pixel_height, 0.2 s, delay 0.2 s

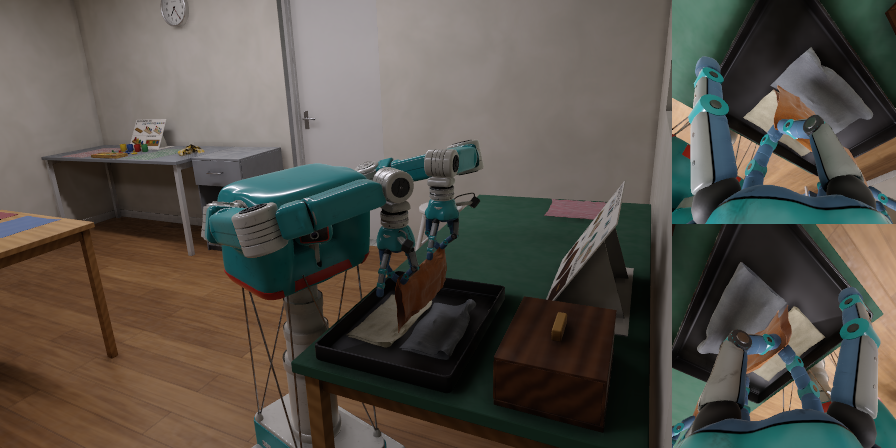R 101 459 1041, 0 100 -1, -82 1 58, 0, tips 0 -14 120, 75 0 122, 0 -1 118, -76 0 122. L 235 456 1221, -1 100 0, 83 1 -56, 0, tips 0 -1 118, 83 0 119, 0 -8 121, -76 0 122. Base. Camera 635, -2 29 96, 100 8 0

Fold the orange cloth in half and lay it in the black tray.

R394283162500499500500t500523483i500500500m500470467r500500500 L439247173500499500500t500480481i500500500m500535464r500500500
